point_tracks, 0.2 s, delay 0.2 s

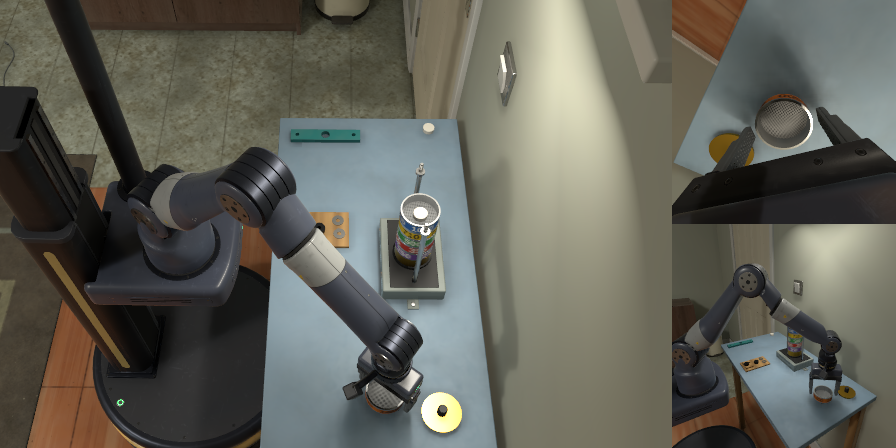R 94 312 1284, 0 54 84, -80 -51 32, 91. Base. Camera 1284, 1 -54 -84
0: (389.8, 365.6, 1.183)
1: (409.6, 406.2, 1.266)
2: (361.5, 371.4, 1.302)
base: (0.000, 0.000, 0.000)

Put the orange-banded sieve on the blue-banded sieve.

0: (389.1, 367.4, 1.192)
1: (408.9, 407.6, 1.275)
2: (361.2, 373.1, 1.311)
